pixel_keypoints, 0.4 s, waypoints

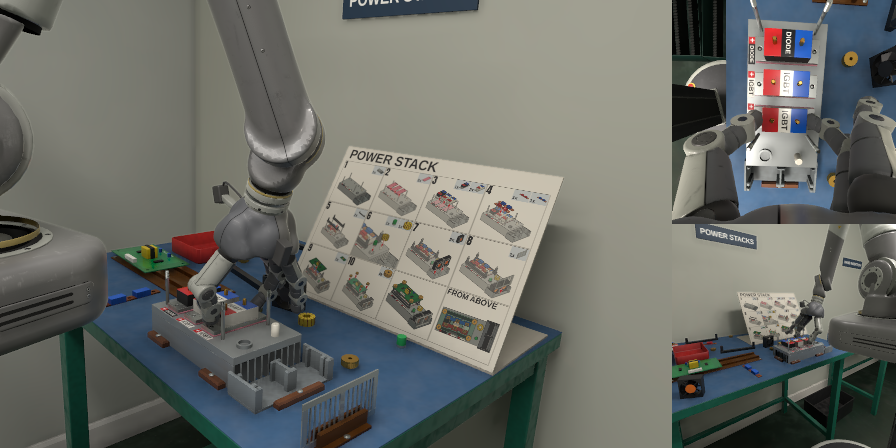R -146 118 786, -31 83 47, 71 -13 69, 56, tips 0 -40 176, 30 103 173, 0 39 178, -30 97 176. Base. Camera 391, 6 -97 -24

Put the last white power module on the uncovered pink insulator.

R419518499374629495424609504t500495500i500502499m500505500r500502499 B500500500
